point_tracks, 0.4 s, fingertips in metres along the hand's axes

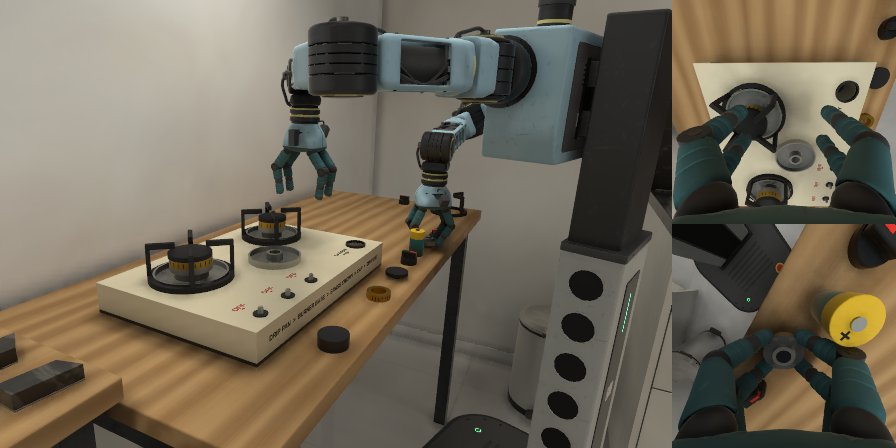R 222 36 1123, -4 96 28, -99 0 -13, 21, tips 19 -19 130, 19 18 131, -19 19 130, -19 -20 131. L -66 -73 965, -3 96 28, 88 16 -44, 76, tips 19 46 131, 19 -46 131, -19 -46 131, -19 46 131. Base. Camera 361, 3 -96 -28
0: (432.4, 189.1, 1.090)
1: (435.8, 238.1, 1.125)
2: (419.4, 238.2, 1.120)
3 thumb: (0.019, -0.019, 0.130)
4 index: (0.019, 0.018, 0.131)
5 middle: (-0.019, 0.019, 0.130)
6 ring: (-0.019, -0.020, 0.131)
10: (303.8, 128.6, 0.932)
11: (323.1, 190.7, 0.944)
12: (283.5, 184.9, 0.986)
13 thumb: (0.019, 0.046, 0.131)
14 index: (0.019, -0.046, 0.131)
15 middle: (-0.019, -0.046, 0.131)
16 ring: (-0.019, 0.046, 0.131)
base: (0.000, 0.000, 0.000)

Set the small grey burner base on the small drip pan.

0: (433.2, 180.7, 1.084)
1: (433.6, 230.2, 1.119)
2: (423.2, 230.2, 1.116)
3 thumb: (0.019, -0.003, 0.124)
4 index: (0.019, -0.008, 0.119)
5 middle: (-0.019, -0.007, 0.118)
6 ring: (-0.019, 0.007, 0.118)
10: (303.8, 128.6, 0.932)
11: (323.2, 190.7, 0.944)
12: (283.4, 184.9, 0.986)
13 thumb: (0.019, 0.047, 0.131)
14 index: (0.019, -0.047, 0.131)
